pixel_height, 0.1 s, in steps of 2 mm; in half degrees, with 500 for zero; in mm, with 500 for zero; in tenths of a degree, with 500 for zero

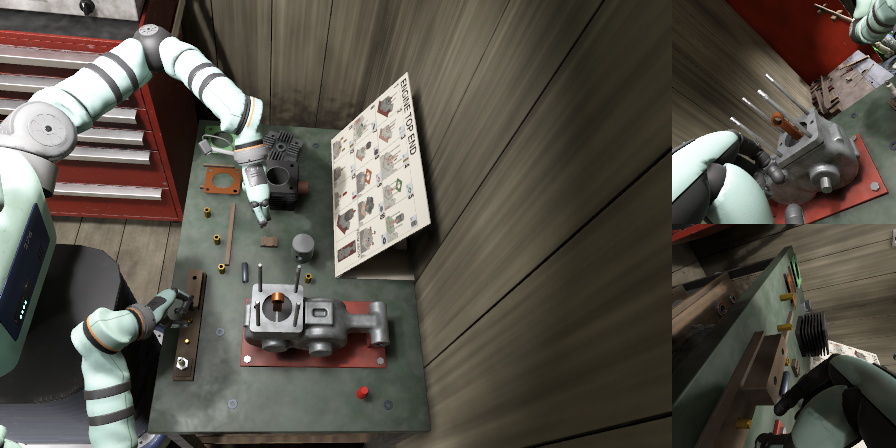R -181 965 344, 53 84 -2, 23 -12 96, 11, tips 13 23 104, 13 56 105, 5 36 63. L -49 815 497, 8 98 -20, -39 21 90, 12, tips 14 -22 90, 15 -57 91, 5 -37 62. Base. Camera 1797, 11 85 52, 99 -13 0

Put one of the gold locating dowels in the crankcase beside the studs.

R187315412500500500501t500500500i500500500 L257217491500500500501t500500500i500500500m500500500 B500500500
